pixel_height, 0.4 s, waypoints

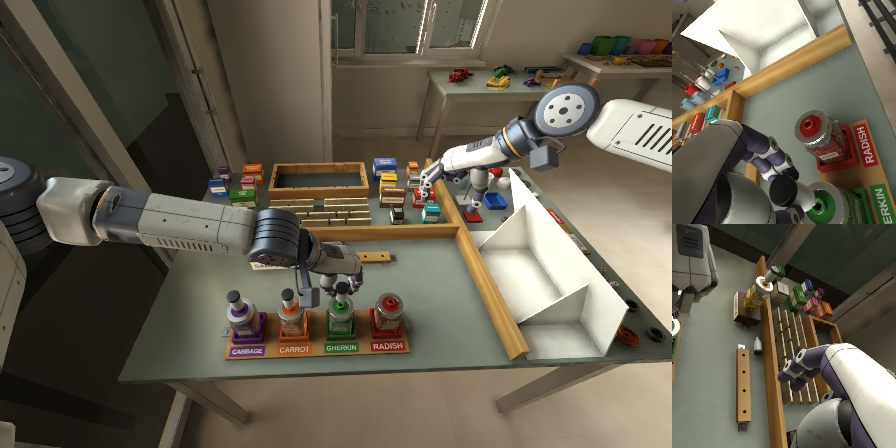R 227 356 411, 0 100 0, -89 0 46, 74, tips 15 2 124, 24 92 125, 6 92 125, -10 40 66, -22 39 59. L 12 502 294, 0 100 0, -93 0 -38, 18, tips 14 -30 124, 24 -63 125, 6 -62 126, -10 -43 56, -22 -42 51. Base. Camera 698, 0 72 70, 100 0 0

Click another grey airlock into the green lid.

R447199342500500500501t500500500i500501500m500501500r500500500l500500500 L340292180500500500485t501490498i499506499m500504498r500500500l501501500 B500500500
